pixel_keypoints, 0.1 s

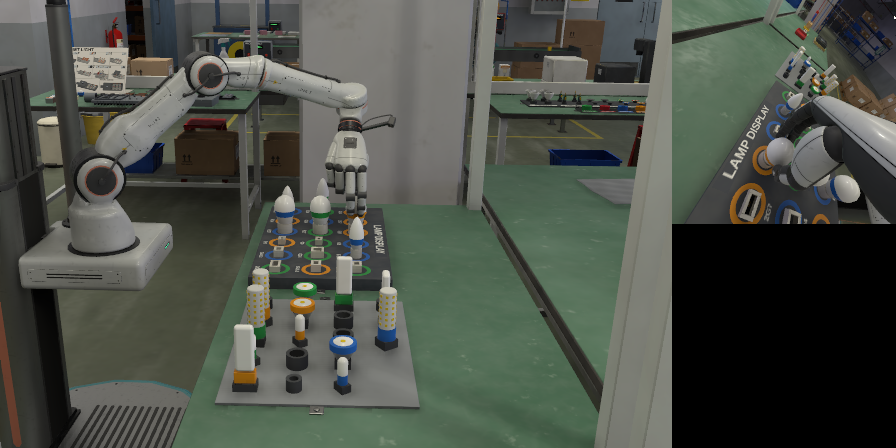R 53 -50 1892, -1 95 32, -6 32 -95, 46, tips 14 33 176, 35 99 178, 9 100 178, -14 61 79, -31 59 72. Base. Camera 662, 1 -95 -32

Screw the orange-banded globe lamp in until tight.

R519405500518466496518475504t513524495i497489497m499489497r500500500l501500500 B500500500
